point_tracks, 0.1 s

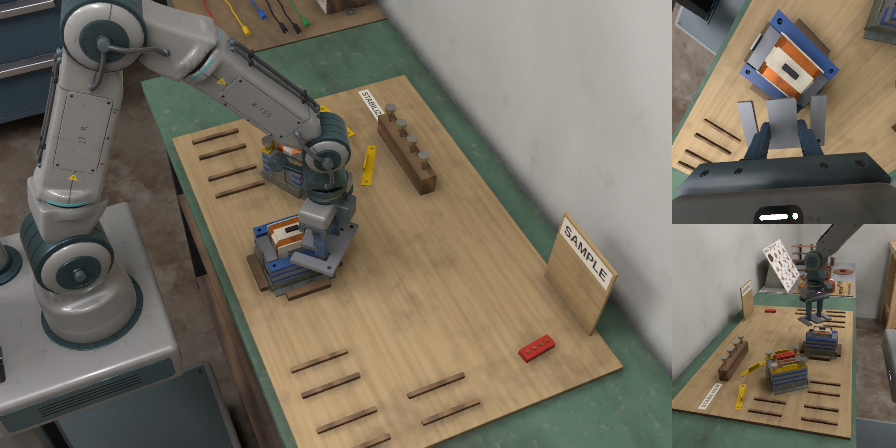R -14 28 1316, 1 65 76, 40 -70 60, 38. Base. Camera 1138, -1 -66 -76
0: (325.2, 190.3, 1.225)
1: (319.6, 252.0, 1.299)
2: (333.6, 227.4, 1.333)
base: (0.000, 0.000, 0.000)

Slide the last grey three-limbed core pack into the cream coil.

0: (315.4, 201.1, 1.211)
1: (312.2, 253.5, 1.297)
2: (321.7, 247.2, 1.305)
